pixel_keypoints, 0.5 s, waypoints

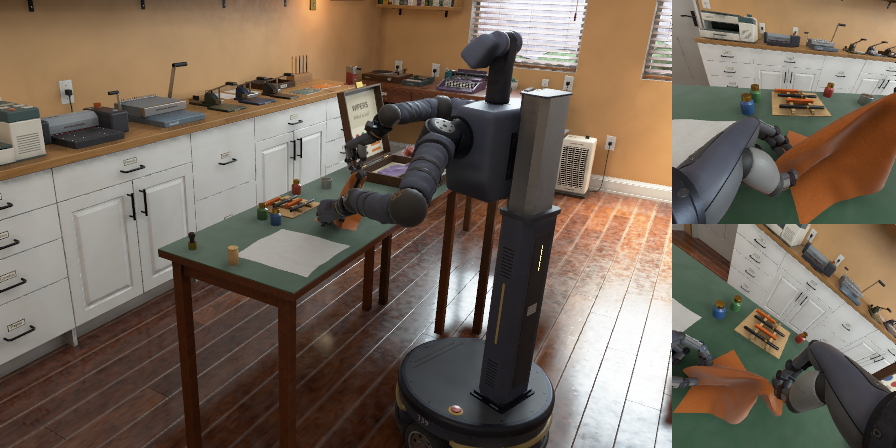R 61 -180 2017, -6 95 31, -86 -21 47, 0, tips 14 37 124, 24 47 125, 5 49 124, -10 43 56, -22 42 51. L -6 -18 1952, 15 44 89, 94 22 -27, 25, tips 16 -24 124, 24 -64 125, 6 -64 125, -10 -40 66, -22 -39 59. Base. Camera 1510, 3 -93 -37

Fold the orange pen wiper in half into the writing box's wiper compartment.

Rt505528488i494486493m499490494r500500500l500500500 L491464500502491501493489499t499493500i500510500m500510500r500500500l500500500 B500500500
